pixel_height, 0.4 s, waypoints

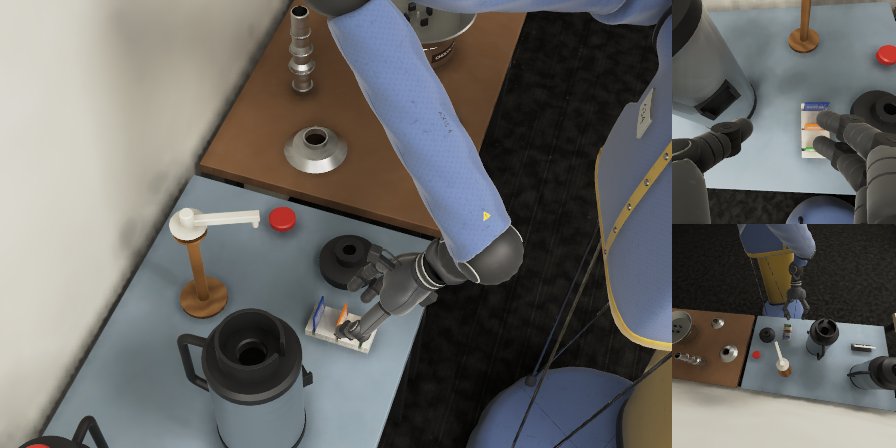R 30 1314 808, -59 80 13, 35 11 93, 66, tips 0 -45 177, 15 44 178, -15 44 178. Base. Camera 1500, 0 80 60, 100 0 0

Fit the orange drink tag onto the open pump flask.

R353311087496517494500t500500500i500500500m500500500 B500500500
